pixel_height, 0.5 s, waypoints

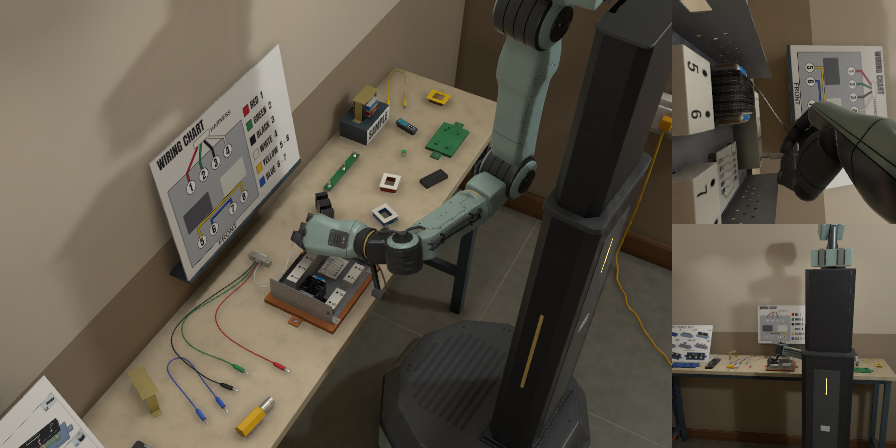R -48 1387 1275, -28 58 76, -94 -33 -9, 0, tips 17 46 128, 26 62 130, 8 54 76, -14 52 67. Base. Camera 1472, 0 73 69, 100 0 0

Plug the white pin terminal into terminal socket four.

R311234083500500500500t508521488i504480486m500500500r500500500 B500500500
